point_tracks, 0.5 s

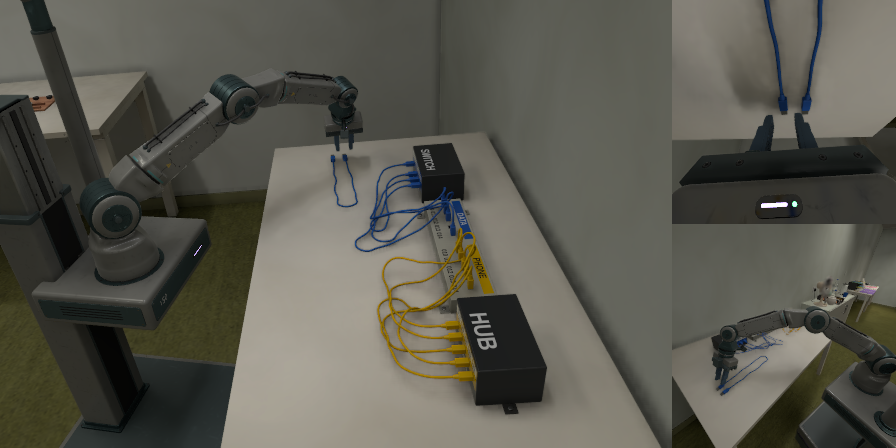R 25 -243 1797, 4 56 83, -99 13 -5, 30. Base. Camera 816, -8 -84 -54
0: (342.1, 117.4, 1.697)
1: (351.0, 143.7, 1.798)
2: (335.2, 145.8, 1.796)
base: (0.000, 0.000, 0.000)

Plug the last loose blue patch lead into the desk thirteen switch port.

0: (343.2, 127.2, 1.715)
1: (351.8, 152.8, 1.816)
2: (336.1, 154.8, 1.813)
